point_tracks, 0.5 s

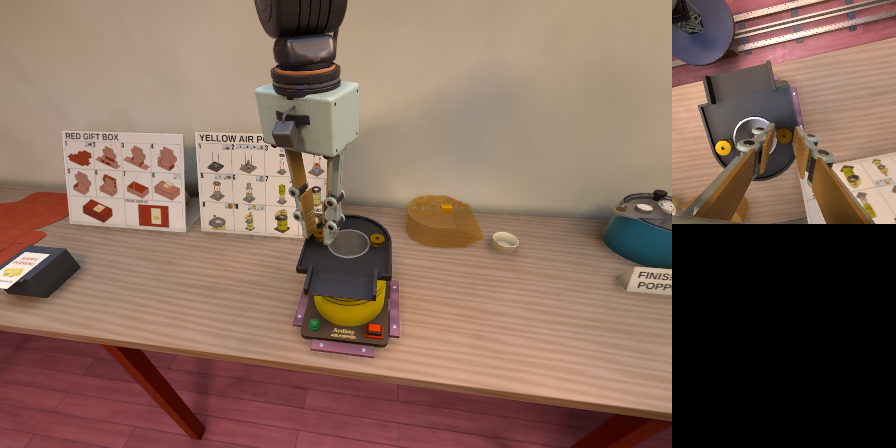R -30 5 549, 3 78 62, -88 -27 39, 33. Base. Camera 545, -3 -78 -62
0: (313.1, 166.0, 0.474)
1: (331.0, 229.6, 0.538)
2: (306.1, 221.6, 0.559)
base: (0.000, 0.000, 0.000)

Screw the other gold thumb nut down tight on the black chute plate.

0: (313.1, 166.0, 0.474)
1: (332.3, 222.5, 0.554)
2: (304.1, 228.6, 0.543)
